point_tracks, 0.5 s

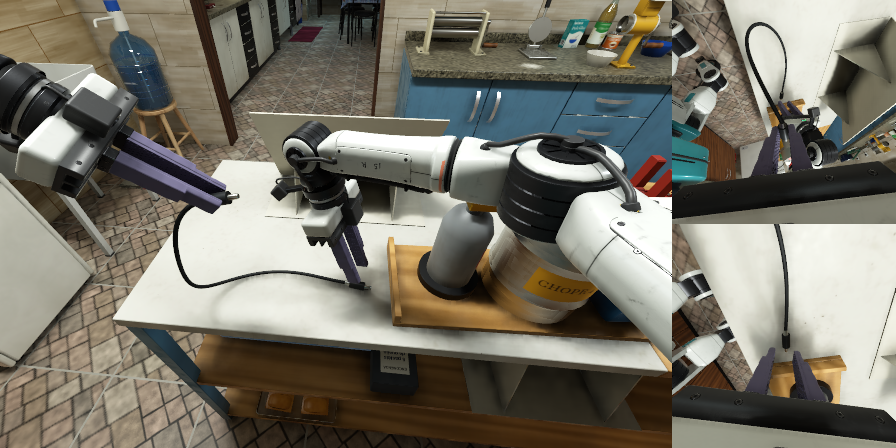R 41 87 571, 31 77 55, 41 -63 66, 33. L -166 -38 389, 70 41 58, 0 -81 58, 17. Base. Head -5 44. Camera 527, 0 -72 -70
0: (337.1, 219.9, 0.505)
1: (351.0, 277.8, 0.554)
2: (360.8, 258.1, 0.589)
10: (106.8, 143.2, 0.320)
11: (214.0, 184.6, 0.400)
12: (207.2, 205.4, 0.378)
base: (0.000, 0.000, 0.000)
head: (-0.087, 0.769)

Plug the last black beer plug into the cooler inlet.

0: (335.9, 236.0, 0.527)
1: (352.5, 288.3, 0.579)
2: (358.0, 267.7, 0.616)
10: (106.7, 143.1, 0.320)
11: (212.5, 189.1, 0.395)
12: (208.7, 200.4, 0.383)
head: (-0.085, 0.769)
